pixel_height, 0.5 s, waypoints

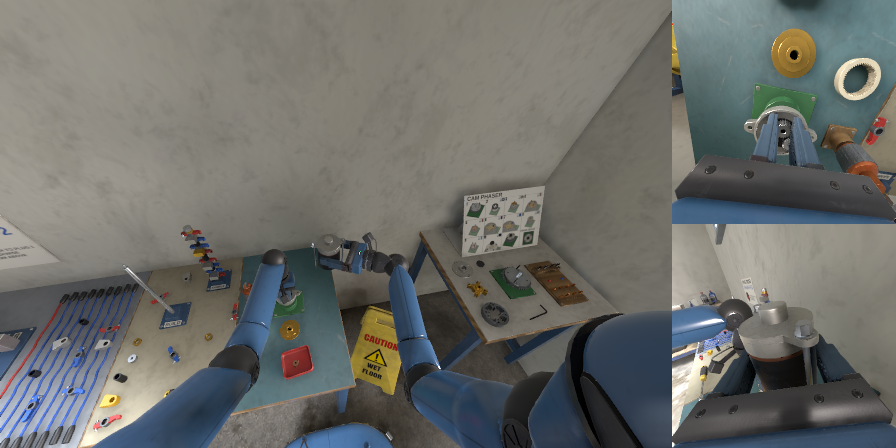R -25 631 507, -94 9 33, 33 0 95, 75. L -193 834 454, 1 100 0, -98 1 -20, 19. Base. Camera 939, 0 70 71, 100 0 0

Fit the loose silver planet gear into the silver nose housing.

R328250311500500501490 L284296098500500500511 B500500500
